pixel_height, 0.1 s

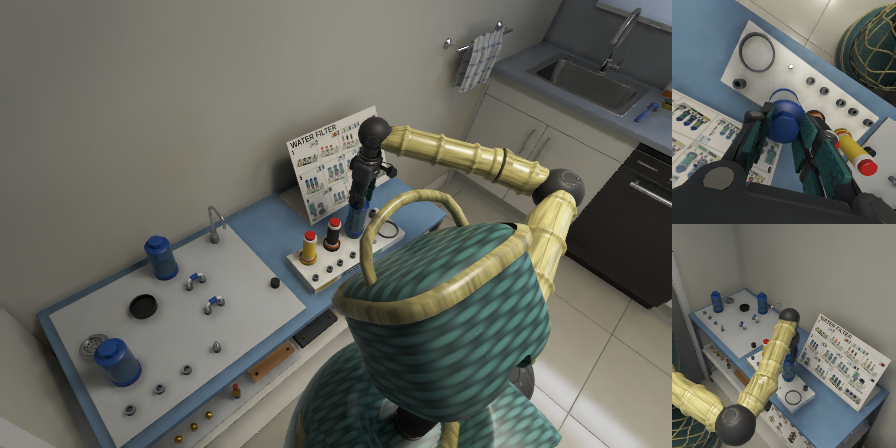R 167 784 840, 0 100 0, -55 0 -83, 35. Camera 986, 8 73 67, 99 -11 0

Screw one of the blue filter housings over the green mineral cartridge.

R360198196500500500486
